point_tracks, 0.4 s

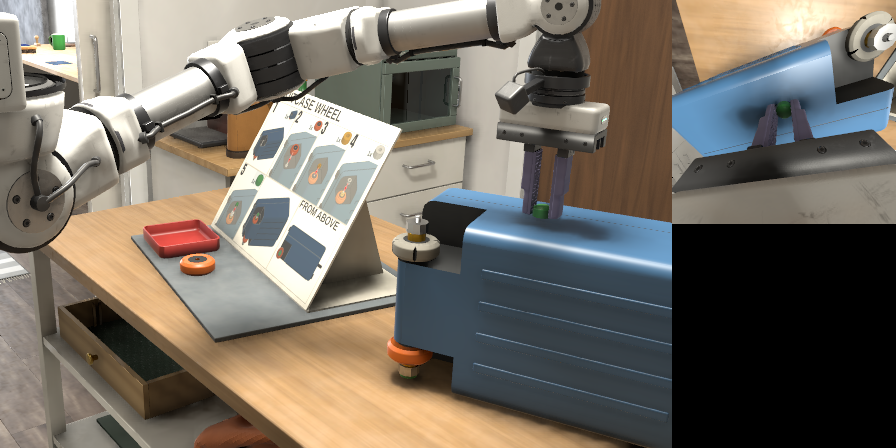R 239 -22 936, -3 95 32, -83 -20 52, 20. Camera 519, 2 -95 -32
0: (553.6, 100.3, 0.898)
1: (558.8, 207.1, 0.925)
2: (525.4, 200.7, 0.946)

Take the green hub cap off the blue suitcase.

0: (563.7, 110.8, 0.899)
1: (560.9, 215.6, 0.931)
2: (543.8, 212.3, 0.942)
